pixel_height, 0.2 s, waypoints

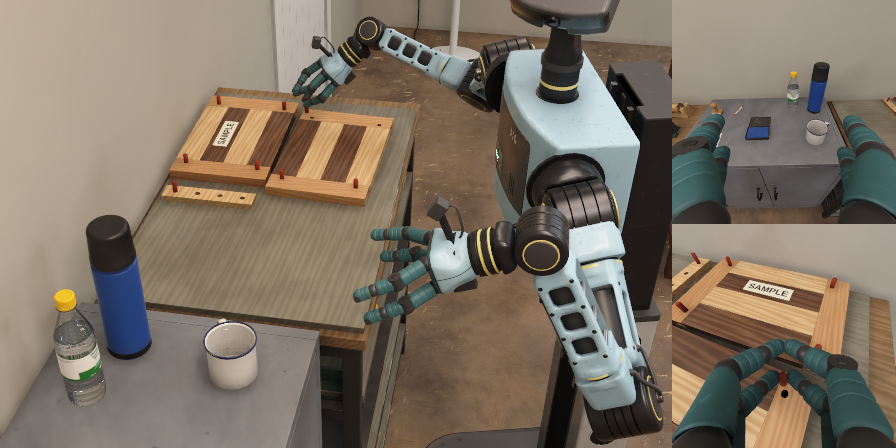R -89 1121 1991, -75 64 -13, -17 1 99, 0, tips 19 -6 130, 19 7 130, -19 10 132, -19 -12 131. L 46 815 968, -91 38 17, 19 4 98, 112, tips 19 66 131, 19 -66 131, -19 -66 131, -19 66 131. Base. Camera 1222, -1 60 80, 100 1 0

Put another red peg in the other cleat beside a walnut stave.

R302095098500500500500t500501499i500497499m500494498r500506498 L376273407 B500500500
